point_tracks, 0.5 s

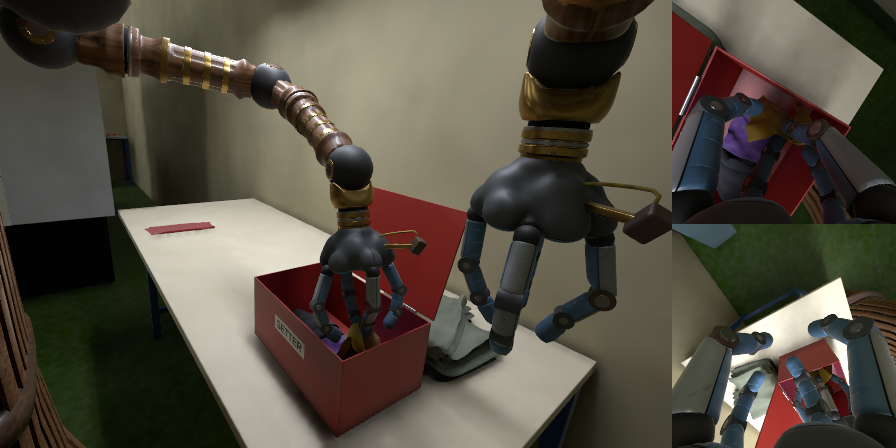R 204 105 391, -7 96 28, -81 -22 54, 33, tips 0 -35 179, 58 0 179, 0 17 179, -57 0 179. L 48 184 608, 9 99 7, 37 4 -93, 0, tips 0 9 179, 52 0 179, -3 -10 179, -53 0 179. Base. Camera 496, 6 -96 -28
0: (534.8, 214.0, 0.357)
1: (536.3, 321.9, 0.377)
2: (486.7, 305.6, 0.406)
3: (0.000, -0.035, 0.179)
4: (0.058, 0.000, 0.179)
5: (0.000, 0.017, 0.179)
6: (-0.057, 0.000, 0.179)
10: (356.1, 259.1, 0.599)
11: (364.0, 326.4, 0.599)
12: (359.1, 322.9, 0.617)
13: (0.000, 0.009, 0.179)
14: (0.052, 0.000, 0.179)
15: (-0.003, -0.010, 0.179)
16: (-0.053, 0.000, 0.179)
base: (0.000, 0.000, 0.000)

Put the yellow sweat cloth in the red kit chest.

10: (355.1, 269.0, 0.609)
11: (362.9, 335.2, 0.608)
12: (358.1, 331.5, 0.627)
13: (0.000, -0.013, 0.164)
15: (0.000, 0.022, 0.156)
